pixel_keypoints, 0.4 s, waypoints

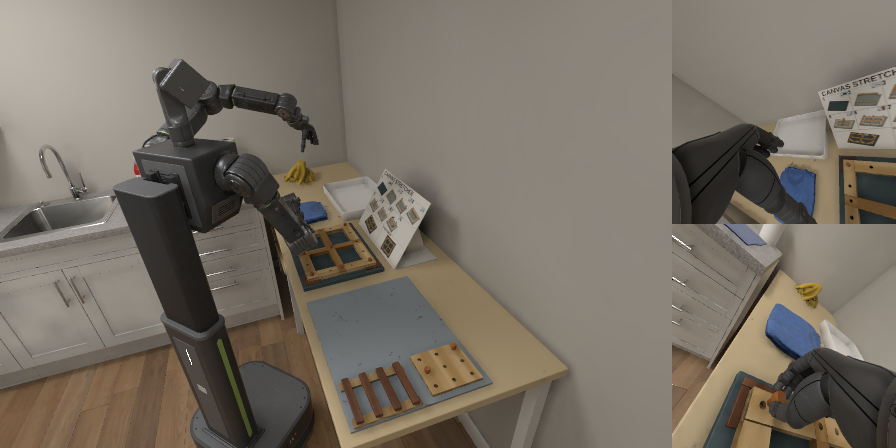R -188 20 1621, 8 87 48, 2 -48 88, 10, tips 13 28 104, 19 50 105, 5 50 105, -8 35 50, -18 34 46. L -107 -316 1432, 8 87 48, -50 45 -74, 81, tips 13 10 103, 18 -89 104, 3 -90 105, -11 -90 102, -24 -88 86. Base. Camera 1682, -8 -87 -48

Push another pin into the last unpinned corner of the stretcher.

R456473502458509506459506499t501507498i500498499m500496498r500500499l500500500 L469338500 B500500500
